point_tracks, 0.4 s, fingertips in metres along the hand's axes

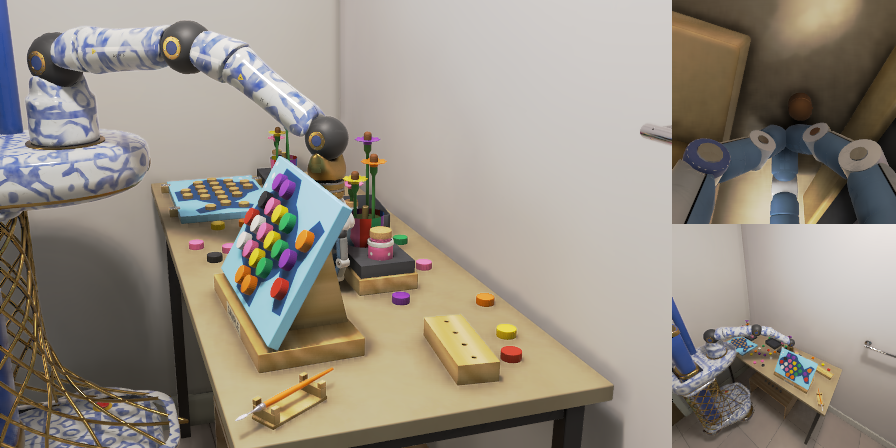R -12 97 1412, 2 97 25, 99 -4 10, 0, tips 0 -6 147, 7 5 147, -7 5 147. Base. Camera 535, -1 -95 -30
0: (327.2, 211.9, 1.382)
1: (322.9, 277.6, 1.411)
2: (334.0, 277.0, 1.413)
3 thumb: (0.000, -0.006, 0.147)
4 index: (0.007, 0.005, 0.147)
5 middle: (-0.007, 0.005, 0.147)
base: (0.000, 0.000, 0.000)

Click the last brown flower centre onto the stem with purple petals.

0: (323.4, 208.9, 1.400)
1: (319.2, 273.8, 1.428)
2: (330.3, 273.3, 1.430)
3 thumb: (0.000, -0.003, 0.145)
4 index: (0.002, 0.003, 0.144)
5 middle: (-0.003, 0.003, 0.145)
